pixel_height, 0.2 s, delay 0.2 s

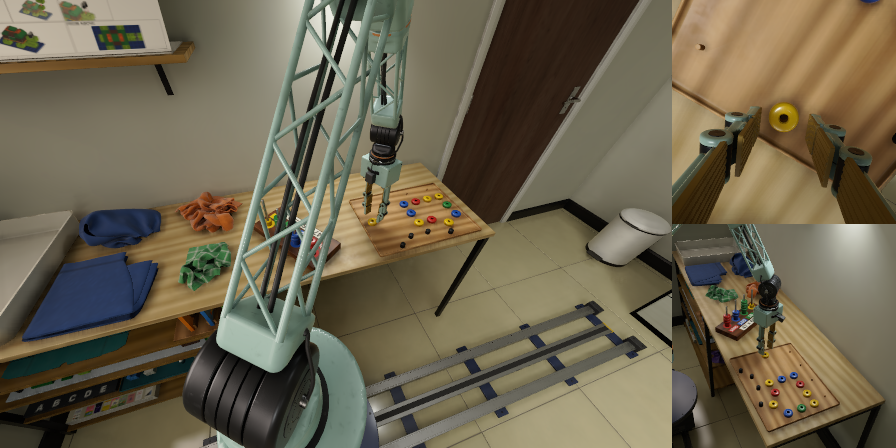R 154 660 754, -1 100 0, 67 0 -74, 54. Base. Head -108 44. Camera 727, 0 69 72, 100 0 0

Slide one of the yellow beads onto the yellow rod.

R373212065500502499500 B500500500
